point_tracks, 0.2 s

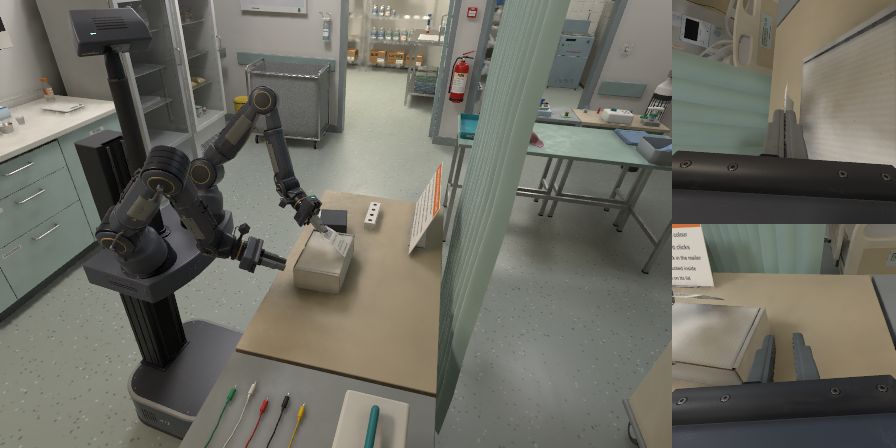R -168 123 1238, 92 34 21, -1 54 -84, 18. L -44 22 1398, 59 72 -37, -46 68 57, 0. Base. Camera 1771, 3 -84 -55
0: (243.2, 250.5, 1.213)
1: (281.5, 259.1, 1.254)
2: (280.0, 266.9, 1.222)
10: (302.8, 205.3, 1.443)
11: (321.0, 231.3, 1.404)
12: (323.5, 227.5, 1.393)
base: (0.000, 0.000, 0.000)

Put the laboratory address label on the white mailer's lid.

0: (243.2, 250.4, 1.213)
1: (281.4, 259.1, 1.255)
2: (280.0, 266.9, 1.222)
10: (301.0, 207.6, 1.452)
11: (319.0, 233.5, 1.413)
12: (321.5, 229.6, 1.402)
